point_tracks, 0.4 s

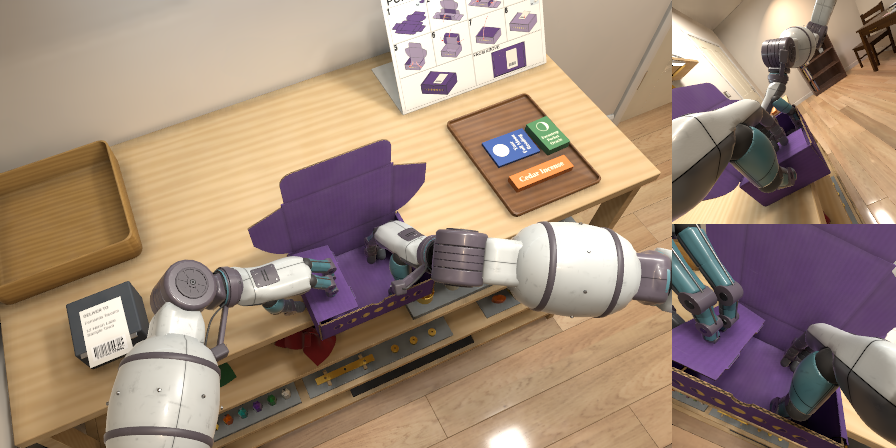R 95 93 1103, -13 57 81, -41 -78 48, 61, tips 21 18 153, 30 98 155, 6 100 155. L -44 132 1021, 37 33 87, -83 54 14, 42, tips 21 -28 153, 29 -92 155, 6 -89 154. Base. Camera 1808, -5 -54 -84
0: (397.6, 237.2, 1.006)
1: (393.2, 288.4, 1.084)
2: (374.7, 254.4, 1.123)
3: (0.021, 0.018, 0.153)
4: (0.030, 0.098, 0.155)
5: (0.006, 0.100, 0.155)
10: (280.4, 279.9, 0.916)
11: (296.4, 305.4, 1.025)
12: (324.9, 287.2, 1.016)
13: (0.021, -0.028, 0.153)
14: (0.029, -0.092, 0.155)
15: (0.006, -0.089, 0.154)
base: (0.000, 0.000, 0.000)

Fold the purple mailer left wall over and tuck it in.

0: (397.2, 239.3, 1.019)
1: (393.6, 291.6, 1.093)
2: (375.0, 257.8, 1.135)
3: (0.021, 0.017, 0.153)
5: (0.005, 0.103, 0.157)
10: (294.8, 271.2, 0.946)
11: (296.7, 305.0, 1.047)
12: (325.8, 289.7, 1.051)
14: (0.029, -0.089, 0.154)
15: (0.006, -0.088, 0.154)
